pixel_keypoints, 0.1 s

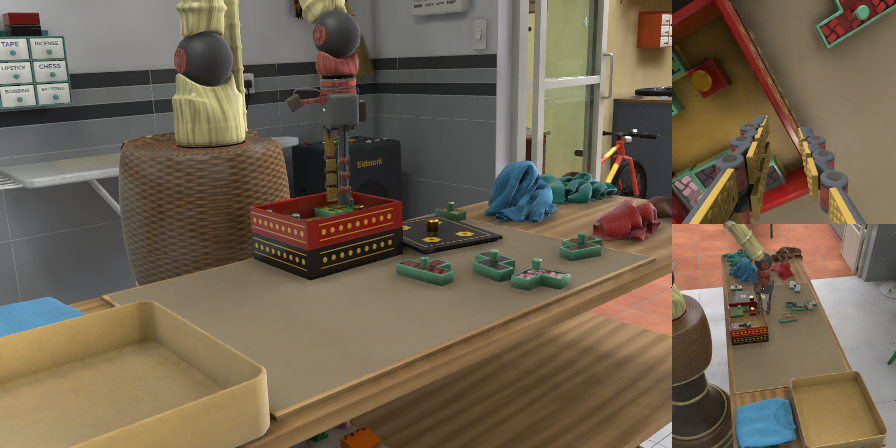R 9 -59 1244, 3 97 25, 23 23 -95, 27. Base. Camera 398, -4 -97 -24

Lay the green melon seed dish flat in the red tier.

R538366478535462478544469478
